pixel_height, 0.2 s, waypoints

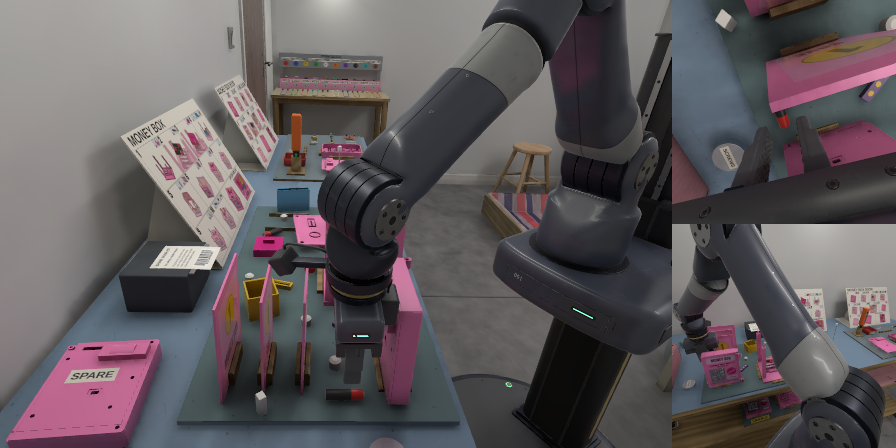R 32 368 374, 0 99 11, -4 -11 99, 28. Base. Camera 443, 2 44 90, 100 -4 0

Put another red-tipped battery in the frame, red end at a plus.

R349363069500500500500 B500500500
